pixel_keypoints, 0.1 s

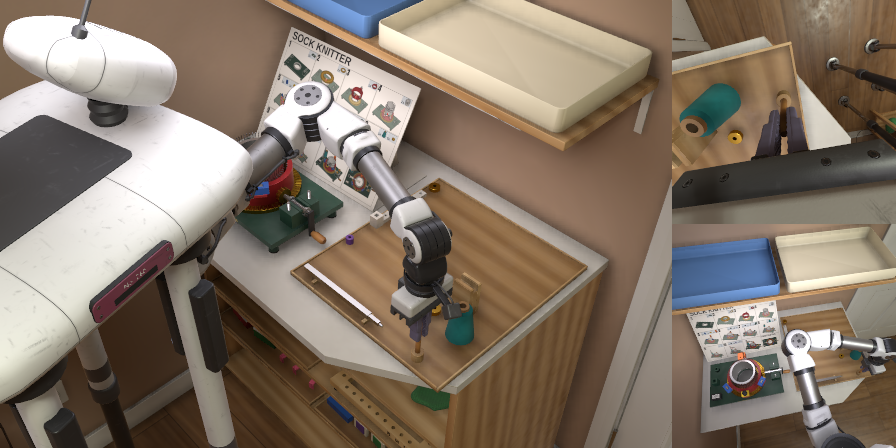R 151 196 1439, 1 75 66, -74 45 -50, 9. Base. Camera 1179, -2 -75 -66

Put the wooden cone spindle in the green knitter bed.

R585583495586648494578657496
